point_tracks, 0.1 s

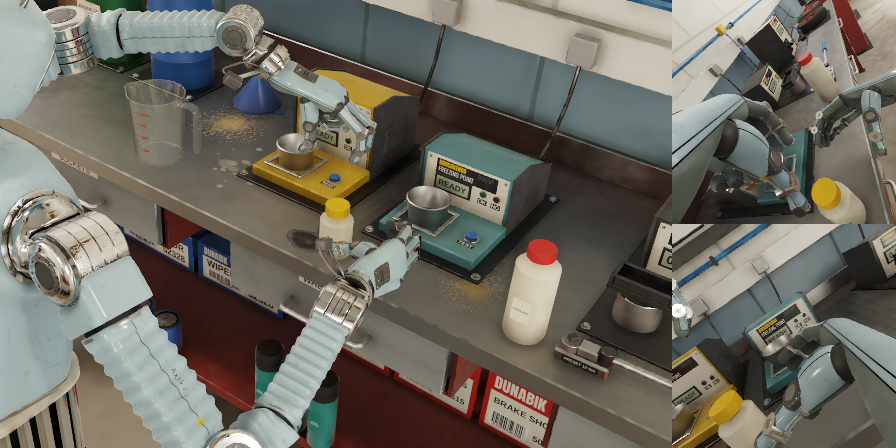R 49 24 1482, -49 -24 84, 86 -27 43, 98, tips 16 31 128, 25 146 127, 6 146 128, -12 147 122, -27 150 106. L -12 -127 1479, -6 82 57, -98 -16 13, 71, tips 16 -46 128, 26 -133 128, 7 -133 127, -9 -63 71, -21 -61 63. Camera 950, 6 -82 -57
0: (403.5, 257.0, 1.382)
1: (333.8, 247.3, 1.457)
2: (393.1, 228.0, 1.507)
3: (0.016, 0.031, 0.128)
4: (0.025, 0.146, 0.127)
5: (0.006, 0.146, 0.128)
6: (-0.012, 0.147, 0.122)
7: (-0.027, 0.150, 0.106)
10: (332.1, 83.3, 1.411)
11: (302.0, 144.1, 1.485)
12: (354.6, 151.9, 1.474)
13: (0.016, -0.046, 0.128)
14: (0.026, -0.133, 0.128)
15: (0.007, -0.133, 0.127)
16: (-0.009, -0.063, 0.071)
17: (-0.021, -0.061, 0.063)

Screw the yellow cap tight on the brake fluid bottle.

0: (411.5, 259.9, 1.365)
1: (340.5, 249.9, 1.439)
2: (400.5, 230.2, 1.491)
4: (0.025, 0.147, 0.127)
5: (0.006, 0.147, 0.127)
7: (-0.027, 0.150, 0.107)
10: (326.0, 73.4, 1.398)
11: (295.6, 135.2, 1.472)
12: (348.8, 143.2, 1.461)
13: (0.016, -0.045, 0.127)
14: (0.025, -0.133, 0.127)
15: (0.006, -0.134, 0.127)
16: (-0.010, -0.062, 0.071)
17: (-0.020, -0.061, 0.062)
